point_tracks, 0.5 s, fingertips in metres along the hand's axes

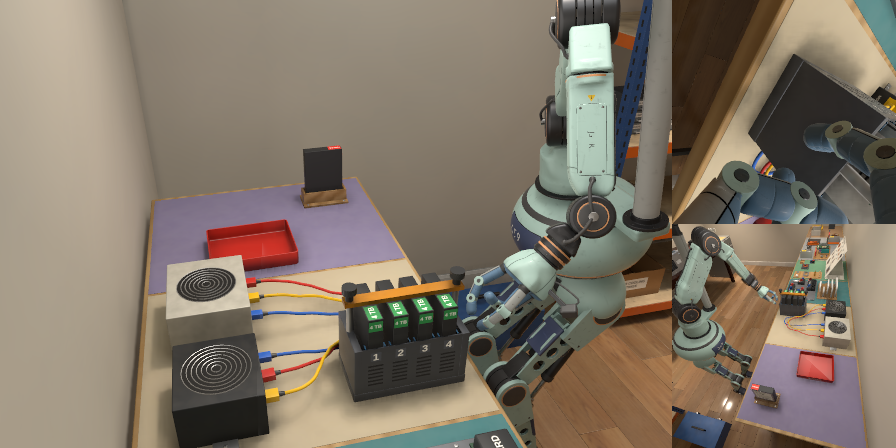R 262 168 1053, -66 72 22, -71 -51 -48, 35, tips 0 29 102, 21 13 147, -21 12 147. Base. Camera 757, -2 -87 -49
0: (532.2, 270.1, 1.027)
1: (491.7, 324.2, 1.066)
2: (473.2, 310.7, 1.039)
3 thumb: (0.000, 0.029, 0.102)
4 index: (0.021, 0.013, 0.147)
5 middle: (-0.021, 0.012, 0.147)
base: (0.000, 0.000, 0.000)

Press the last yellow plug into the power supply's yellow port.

0: (518.8, 290.7, 1.043)
1: (476.5, 342.0, 1.080)
2: (459.1, 327.9, 1.052)
5 middle: (-0.021, 0.012, 0.146)
